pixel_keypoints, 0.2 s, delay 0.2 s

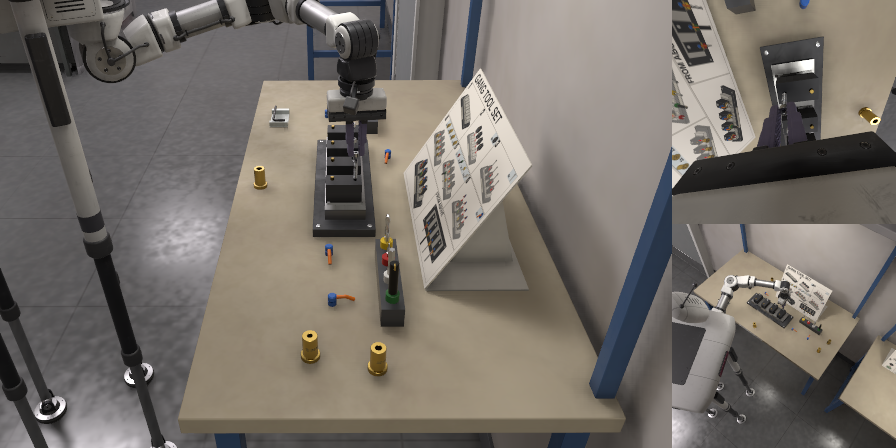R 40 -152 1237, 1 82 58, -100 6 -6, 11. Base. Camera 1610, 0 -82 -57

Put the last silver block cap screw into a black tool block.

R519310504523391504513393504 B500500500
